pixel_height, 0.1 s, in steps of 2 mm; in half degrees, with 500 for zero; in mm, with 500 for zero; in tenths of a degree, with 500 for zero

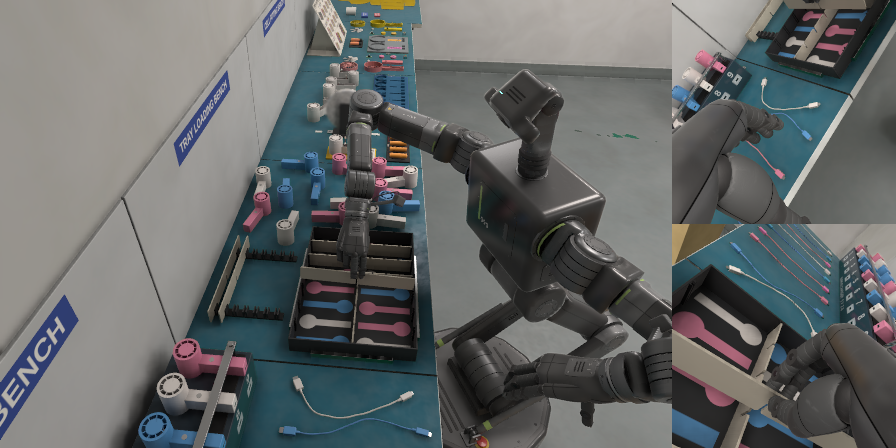R 55 851 835, -4 99 -14, -10 -15 -98, 0, tips 15 40 124, 24 53 125, 6 53 126, -10 43 56, -22 42 51. L 347 706 404, 0 100 0, 82 0 -57, 96, tips 15 12 123, 21 -106 124, 4 -106 125, -13 -107 122, -28 -104 102. Base. Camera 1736, 0 64 77, 100 0 0

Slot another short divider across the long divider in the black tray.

R357272441495500500500t501512496i498493497m500494497r500500500l500500500 L549399515 B500500500
